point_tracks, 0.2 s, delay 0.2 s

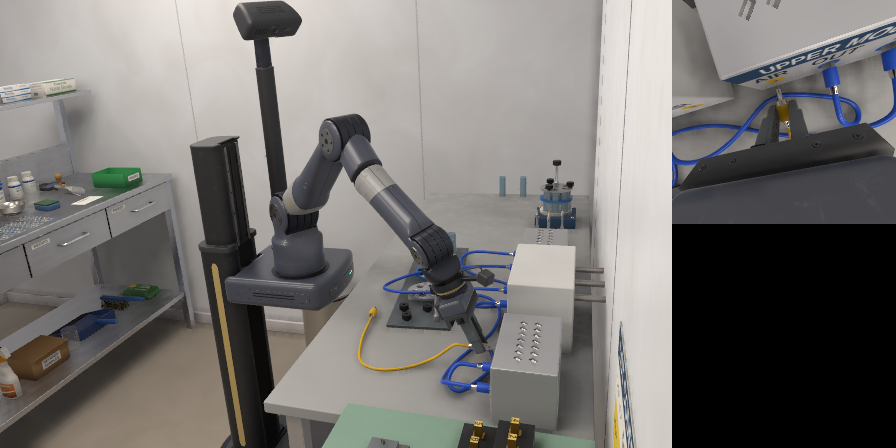R 289 242 1231, 46 88 13, -36 32 -88, 16. Base. Camera 692, -9 -95 -31
0: (453.0, 291.4, 1.216)
1: (479.9, 338.7, 1.247)
2: (477.1, 347.5, 1.216)
base: (0.000, 0.000, 0.000)

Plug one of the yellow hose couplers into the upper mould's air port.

0: (460.5, 291.7, 1.212)
1: (486.9, 341.1, 1.236)
2: (485.3, 346.0, 1.218)
